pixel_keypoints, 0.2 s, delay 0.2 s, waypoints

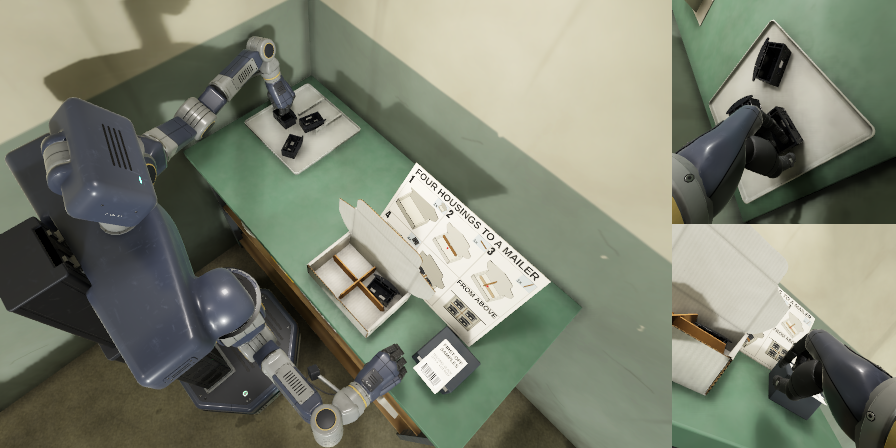R 139 317 958, 50 -6 87, 56 -74 -37, 5, tips 15 32 124, 16 62 126, 7 43 74, -10 40 66, -22 39 59. L -208 -412 1387, -18 11 98, -62 -79 -3, 8, tips 15 -30 124, 15 -63 125, 6 -44 74, -10 -40 66, -21 -39 59. Base. Camera 1906, 2 -46 -89

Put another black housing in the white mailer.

R535718500553694498557687501t500501500i500501500m500500499r500500500l500500499 L443306503438322503445334503t500500500i501500500m500500499r500501500l500500498 B500500500
